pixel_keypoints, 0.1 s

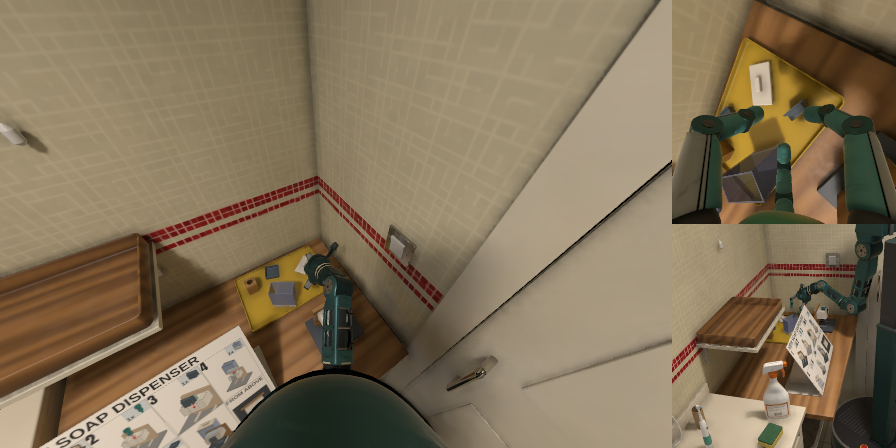R -78 180 831, -22 29 93, 46 87 -17, 55, tips 0 -36 153, 30 18 152, -31 18 153. Base. Camera 818, 0 -70 -71

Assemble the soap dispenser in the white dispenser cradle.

R483569514476555516483588512t500499500i500500500m500500500 B500500500
